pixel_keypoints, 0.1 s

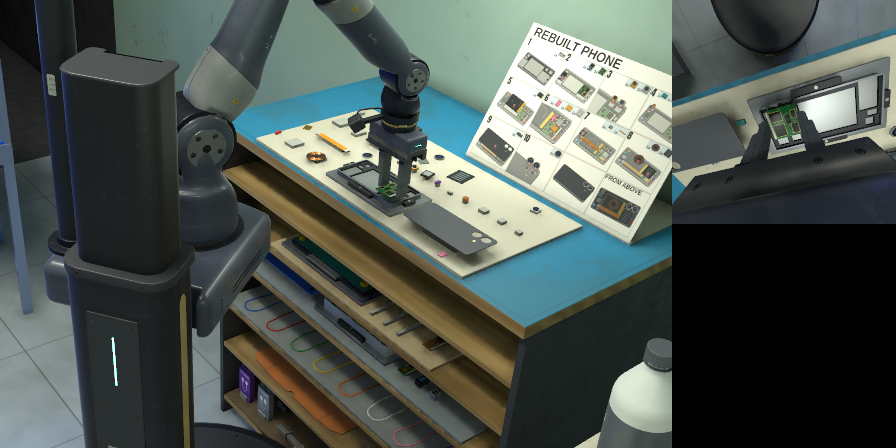R 105 -72 1778, -6 86 51, -61 -44 66, 40. Base. Camera 879, 6 -86 -51

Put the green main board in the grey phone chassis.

R561356501563452502546434499 B500500500
